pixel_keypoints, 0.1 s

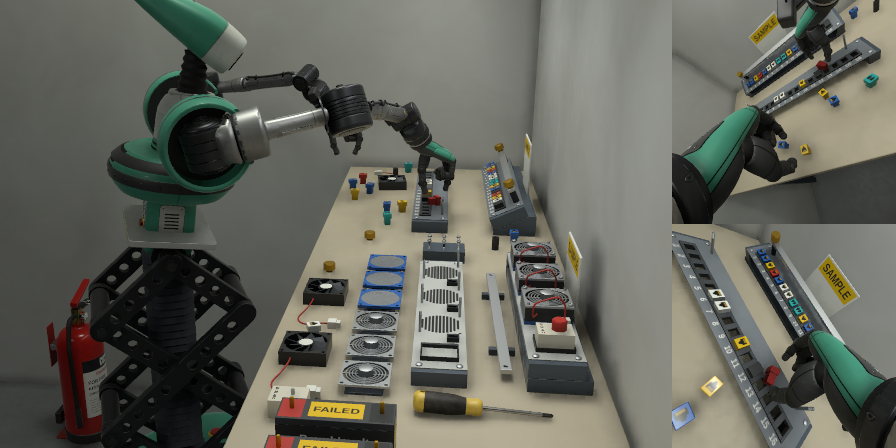R 255 -93 2123, 0 95 32, 91 -14 40, 30, tips 15 16 125, 15 77 126, 6 44 74, -10 40 66, -22 39 60. L 27 -200 2249, 1 95 32, -100 2 -4, 20, tips 15 -23 124, 15 -72 125, 7 -44 74, -10 -40 66, -21 -39 60. Base. Camera 1509, -1 -95 -31

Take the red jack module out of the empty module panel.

R599385502590455503605451501t500500500i500500500m500500500r500500500l501500500 L509323500501389500517388500t500500500i499499500m500500500r500500499l500500500 B500500500
